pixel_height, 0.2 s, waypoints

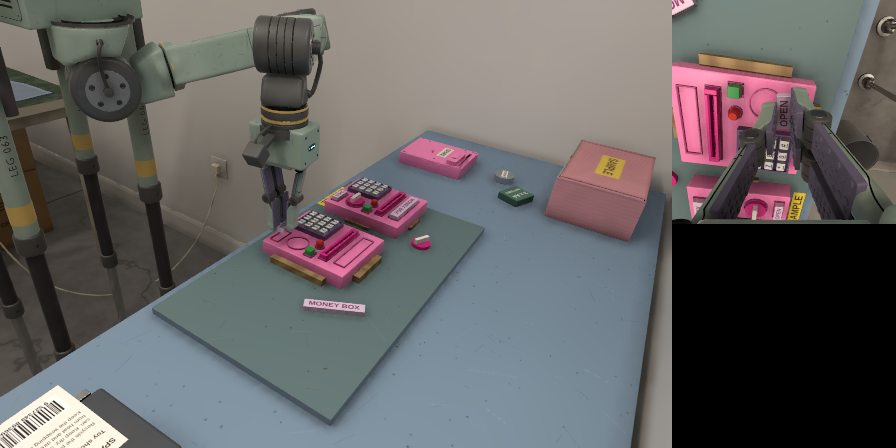R -54 368 621, 1 100 0, -90 1 44, 11. Base. Camera 451, 3 52 85, 100 -6 0

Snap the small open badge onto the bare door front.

R280215072500515501489 B500500500
